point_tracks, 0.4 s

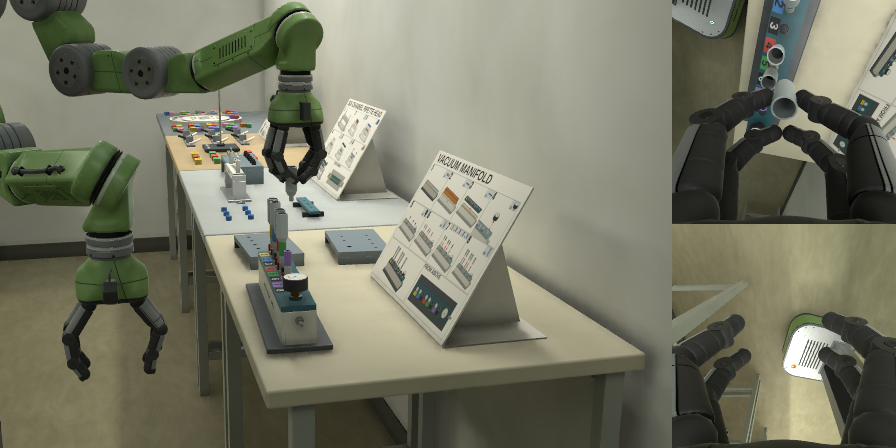R -294 185 1149, -1 97 23, -97 5 -24, 68, tips 18 -42 146, 18 42 146, -18 42 146, -18 -42 147. L -72 -85 1521, -1 97 24, 89 -10 44, 16, tips 18 16 146, 18 -16 147, -18 -9 144, -18 7 144. Base. Camera 1384, 0 -97 -23
0: (110.8, 275.1, 1.122)
1: (149.1, 358.1, 1.160)
2: (81.5, 364.1, 1.139)
3: (0.018, -0.042, 0.146)
4: (0.018, 0.042, 0.146)
5: (-0.018, 0.042, 0.146)
6: (-0.018, -0.042, 0.147)
10: (294.4, 106.9, 1.493)
11: (303.5, 174.1, 1.529)
12: (284.9, 175.6, 1.513)
13: (0.018, 0.016, 0.146)
14: (0.018, -0.016, 0.147)
15: (-0.018, -0.009, 0.144)
16: (-0.018, 0.007, 0.144)
base: (0.000, 0.000, 0.000)

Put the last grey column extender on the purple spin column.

0: (110.8, 275.1, 1.122)
1: (149.3, 358.1, 1.160)
2: (81.3, 364.1, 1.139)
10: (291.5, 131.0, 1.431)
11: (297.5, 201.0, 1.463)
12: (285.8, 202.1, 1.454)
13: (0.018, 0.010, 0.144)
14: (0.018, -0.007, 0.144)
16: (-0.018, 0.006, 0.143)
